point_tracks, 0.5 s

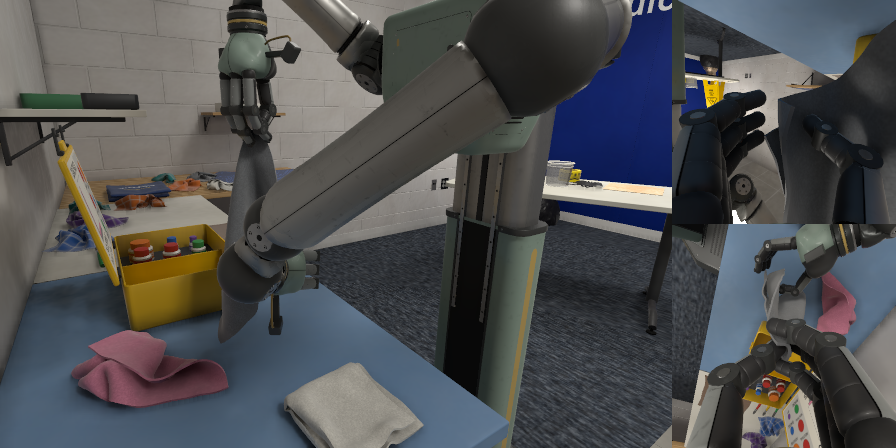R -135 -148 620, 0 96 28, -48 24 -84, 0, tips 0 -7 144, 23 -6 143, 0 8 150, -23 -7 143. L -83 80 689, 9 10 99, -100 -2 9, 36, tips 0 28 145, 23 -26 146, 0 -26 147, -23 -27 146. Base. Camera 412, 1 -96 -28
0: (248.1, 52.9, 0.587)
1: (256.7, 132.3, 0.629)
2: (248.6, 132.9, 0.612)
3: (0.000, -0.007, 0.144)
4: (0.023, -0.006, 0.143)
5: (0.000, 0.008, 0.150)
6: (-0.023, -0.007, 0.143)
10: (272.6, 268.4, 0.570)
11: (273.7, 266.6, 0.691)
12: (304.4, 267.7, 0.686)
13: (0.000, 0.028, 0.145)
14: (0.023, -0.026, 0.146)
15: (0.000, -0.026, 0.147)
16: (-0.023, -0.027, 0.146)
base: (0.000, 0.000, 0.000)

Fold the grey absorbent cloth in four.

0: (248.1, 52.8, 0.587)
1: (256.8, 132.3, 0.629)
2: (248.5, 132.8, 0.612)
3: (0.000, 0.003, 0.138)
4: (0.023, -0.007, 0.143)
5: (0.000, -0.007, 0.144)
10: (272.8, 268.3, 0.570)
11: (273.7, 266.6, 0.691)
12: (304.5, 267.7, 0.686)
16: (-0.023, -0.026, 0.146)
